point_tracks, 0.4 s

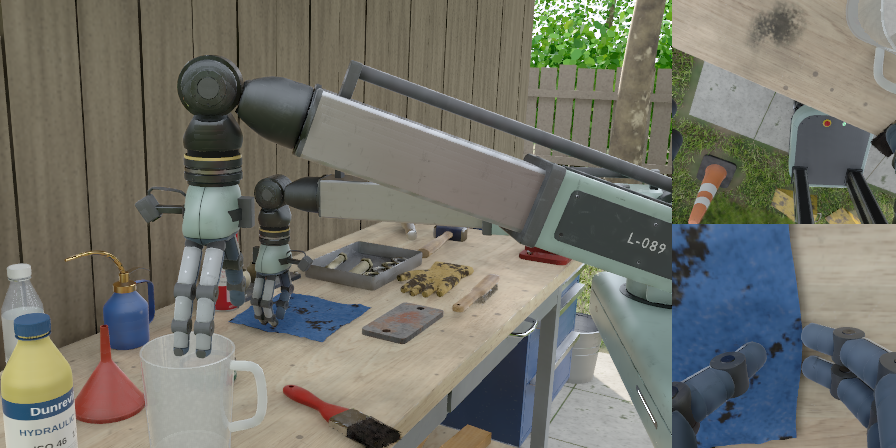R -120 178 1428, -2 97 23, -46 20 -87, 22, tips 0 -20 146, 12 19 147, -12 19 147. L -129 99 790, -2 97 23, 17 -22 96, 126, tips 0 75 145, 12 -74 147, -12 -74 147. Camera 540, 2 -97 -23
0: (273.5, 254.8, 1.401)
1: (279.3, 310.6, 1.446)
2: (267.9, 317.1, 1.410)
3: (0.000, -0.020, 0.146)
4: (0.012, 0.019, 0.147)
5: (-0.012, 0.019, 0.147)
10: (213.3, 206.3, 0.762)
11: (236.1, 293.4, 0.860)
12: (191.4, 340.2, 0.720)
13: (0.000, 0.075, 0.145)
14: (0.012, -0.074, 0.147)
15: (-0.012, -0.074, 0.147)

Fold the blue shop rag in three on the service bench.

0: (273.8, 260.4, 1.403)
1: (279.5, 316.0, 1.449)
2: (268.1, 322.6, 1.412)
3: (0.000, -0.021, 0.145)
10: (213.4, 206.2, 0.762)
11: (236.1, 293.4, 0.860)
12: (191.5, 340.1, 0.720)
